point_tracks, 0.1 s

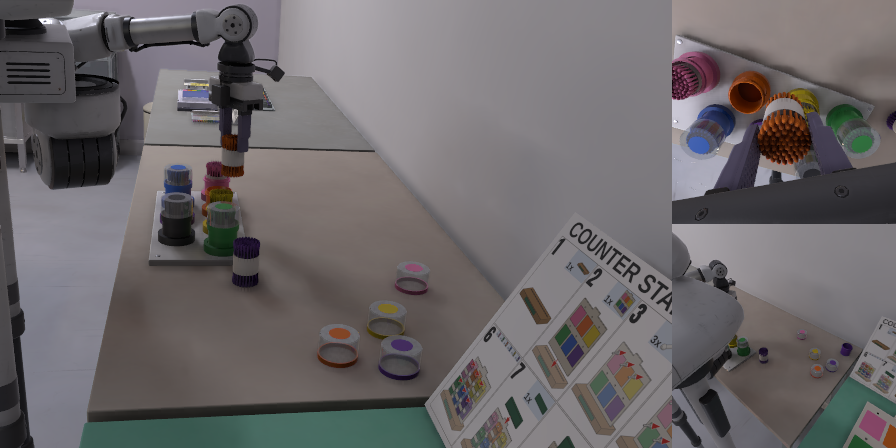R -197 -157 1383, -8 93 35, 69 30 -66, 44. Base. Camera 544, 8 -93 -36
0: (235.0, 79.4, 1.341)
1: (223.6, 138.0, 1.405)
2: (243.4, 145.5, 1.362)
base: (0.000, 0.000, 0.000)

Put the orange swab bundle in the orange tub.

0: (224.2, 79.8, 1.379)
1: (213.7, 136.7, 1.442)
2: (232.2, 144.0, 1.401)
